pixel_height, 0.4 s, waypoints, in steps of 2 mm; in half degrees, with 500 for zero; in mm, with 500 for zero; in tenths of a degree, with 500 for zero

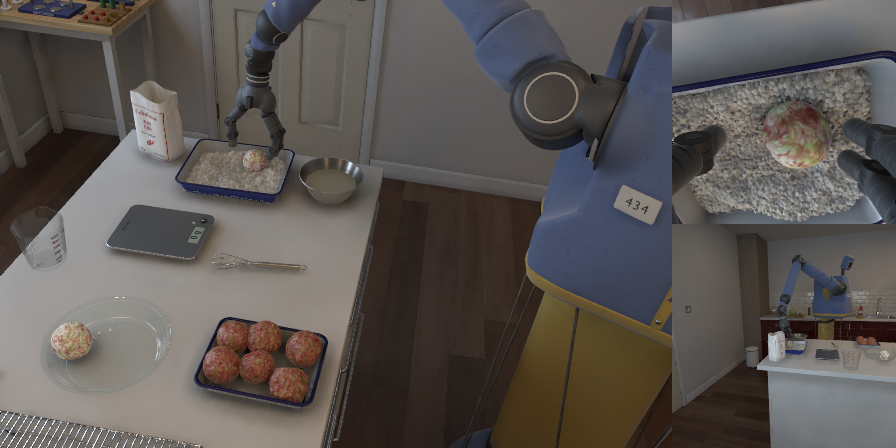R -175 915 1472, -7 99 -16, 93 1 -37, 99, tips 0 -62 177, 15 60 178, -15 60 178. Base. Camera 1890, 4 62 78, 100 -6 0

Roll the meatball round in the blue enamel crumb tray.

R251144491560476484501t500500500i500500500m500500500 B500500500
